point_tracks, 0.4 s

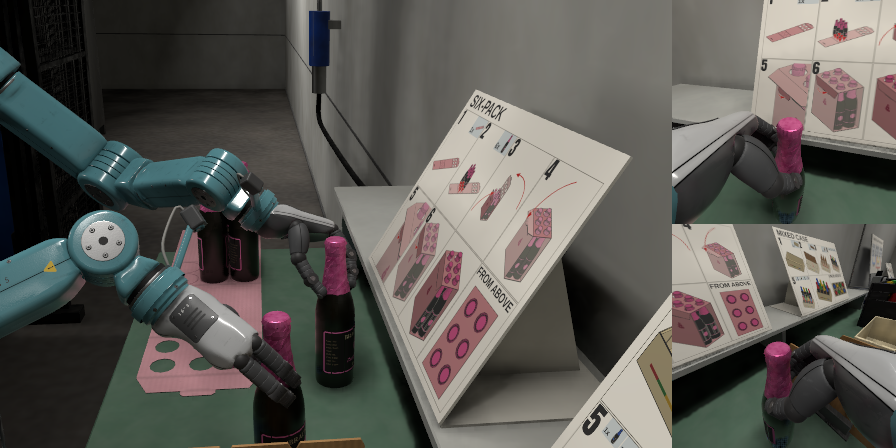R -64 161 706, 52 60 60, 57 28 -77, 34, tips 15 21 124, 21 69 125, 4 72 125. L -2 85 928, 39 89 -25, -79 18 -58, 35, tips 14 -23 124, 21 -70 125, 4 -75 125. Base. Camera 540, 2 -94 -33
0: (204.2, 315.2, 0.633)
1: (263.7, 361.5, 0.727)
2: (288.8, 384.7, 0.685)
3: (0.015, 0.021, 0.124)
4: (0.021, 0.069, 0.125)
5: (0.004, 0.072, 0.125)
10: (301.4, 208.3, 0.958)
11: (317.8, 287.6, 0.912)
12: (348.3, 278.4, 0.944)
13: (0.014, -0.023, 0.124)
14: (0.021, -0.070, 0.125)
15: (0.004, -0.075, 0.125)
base: (0.000, 0.000, 0.000)

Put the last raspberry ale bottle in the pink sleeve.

0: (186.5, 256.0, 0.603)
1: (254.6, 314.2, 0.691)
2: (273.4, 329.0, 0.661)
3: (0.018, 0.050, 0.116)
4: (0.020, 0.051, 0.120)
5: (0.004, 0.060, 0.121)
10: (300.3, 153.3, 0.933)
11: (322.0, 230.7, 0.891)
12: (344.6, 225.2, 0.914)
13: (0.019, -0.051, 0.115)
14: (0.020, -0.052, 0.120)
15: (0.005, -0.066, 0.123)
